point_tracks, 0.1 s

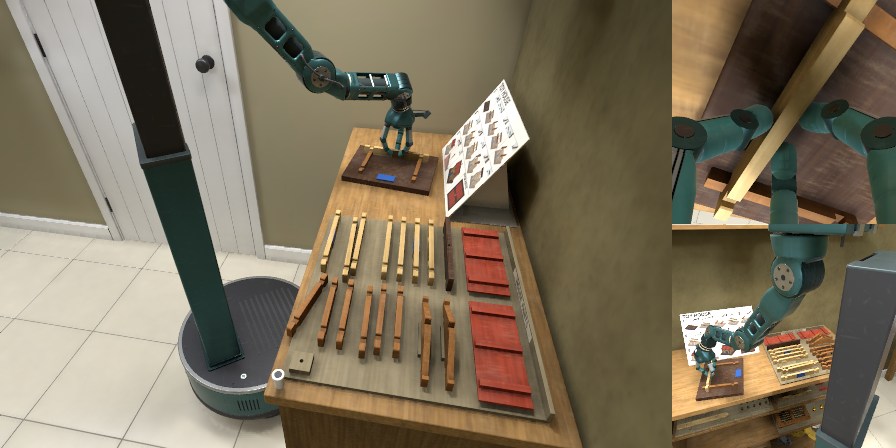R 203 -248 1362, -2 81 59, -32 55 -77, 22, tips 0 -18 153, 17 10 153, -17 10 153. Base. Camera 704, 0 -78 -62
0: (399.2, 114.8, 1.292)
1: (396.6, 146.7, 1.378)
2: (394.0, 151.9, 1.346)
3: (0.000, -0.018, 0.153)
4: (0.017, 0.010, 0.153)
5: (-0.017, 0.010, 0.153)
base: (0.000, 0.000, 0.000)

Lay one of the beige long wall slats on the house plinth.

0: (399.3, 114.7, 1.292)
1: (396.9, 146.2, 1.382)
2: (393.8, 152.3, 1.343)
3: (0.000, -0.023, 0.153)
4: (0.021, 0.012, 0.153)
5: (-0.021, 0.012, 0.153)
